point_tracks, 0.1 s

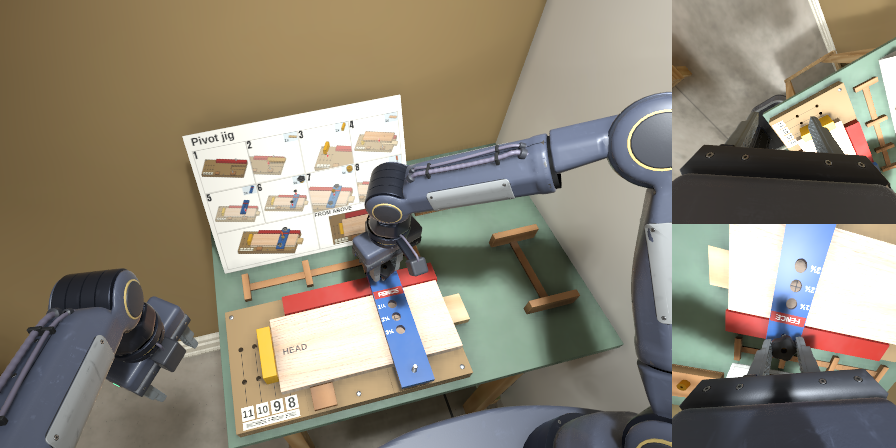R 91 83 804, 5 57 82, -86 44 -26, 33. L -240 211 638, 5 57 82, 38 -77 51, 73. Base. Camera 1673, -4 -57 -82
0: (386.7, 231.8, 0.706)
1: (395.5, 261.0, 0.811)
2: (371.8, 274.4, 0.797)
10: (138.5, 337.1, 0.539)
11: (189.9, 337.6, 0.662)
12: (153.6, 396.5, 0.614)
base: (0.000, 0.000, 0.000)

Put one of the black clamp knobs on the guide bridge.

0: (386.8, 233.3, 0.710)
1: (388.2, 266.2, 0.811)
2: (379.3, 271.2, 0.806)
10: (138.5, 337.1, 0.539)
11: (190.0, 337.6, 0.661)
12: (153.6, 396.5, 0.614)
